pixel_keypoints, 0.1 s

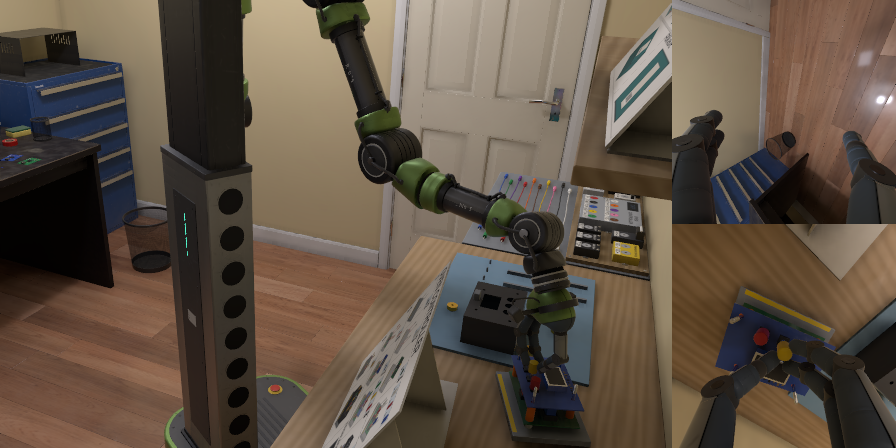R 359 245 1105, -7 90 44, -43 -42 80, 5, tips 0 -13 144, 12 14 147, -12 5 145. L -438 -238 2214, 16 41 90, -28 89 -36, 126, tips 0 75 145, 12 -74 147, -12 -74 147. Base. Camera 1620, 3 -91 -41

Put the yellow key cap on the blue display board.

R715627499702713505694702500t500503499i500494498m500501500 L366373500370426500385374500 B500500500
